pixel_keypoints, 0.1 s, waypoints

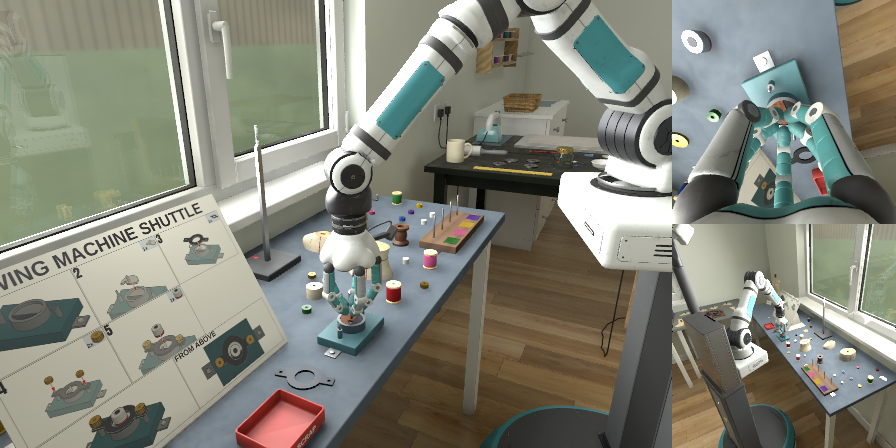R 28 149 869, 4 94 35, -30 34 -89, 12, tips 0 -14 145, 13 -4 145, 8 11 145, -8 11 145, -14 -5 145. Base. Camera 506, -3 -94 -35

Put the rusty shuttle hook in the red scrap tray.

R513534502517617504512632499t500498502i503499502m501502502r499501502l499500502 B500500500
